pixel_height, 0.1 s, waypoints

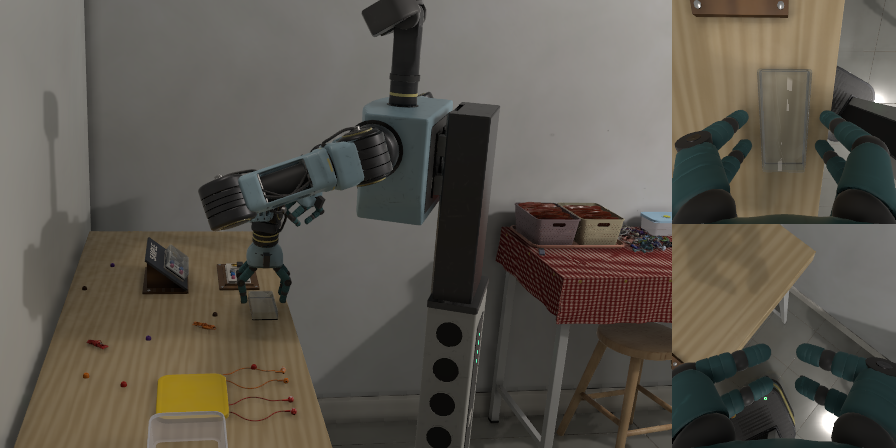R -75 682 2272, -32 91 28, 66 0 75, 21, tips 19 -19 109, 19 18 109, -19 18 109, -19 -18 109. L -131 727 1827, -2 99 12, 99 0 17, 74, tips 19 45 131, 19 -45 131, -19 -45 131, -19 44 132. Base. Camera 765, 2 29 96, 100 -6 0

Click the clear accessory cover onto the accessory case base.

R296222083500499500500t500500500i500500500m500500500r500499500 L262299023500500500501t500500500i500500501m500501500r500500500 B499500500
